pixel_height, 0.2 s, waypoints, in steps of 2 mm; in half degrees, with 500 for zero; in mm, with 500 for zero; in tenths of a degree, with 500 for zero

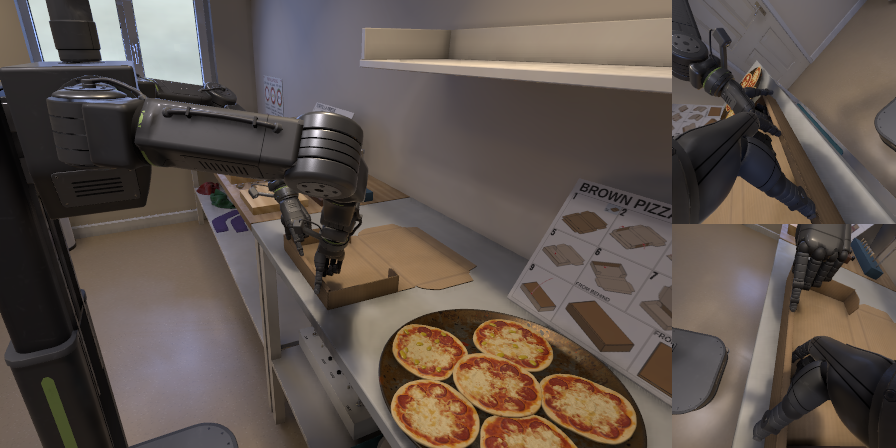R -40 493 790, -20 93 -30, -2 31 95, 57, tips 12 -11 103, 13 81 106, 5 36 62, -9 34 56, -18 33 50. L -104 463 933, 9 100 3, -41 1 91, 62, tips 13 12 103, 13 -89 103, 5 -37 62, -8 -34 55, -18 -33 50. Base. Camera 1380, 0 40 92, 100 0 0

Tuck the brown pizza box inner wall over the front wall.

R317284442501492502500t500500500i501500500m500500500l500500500 L294248452500501501485t503479504i501514504m500500501r499500500l500500499 B500500500
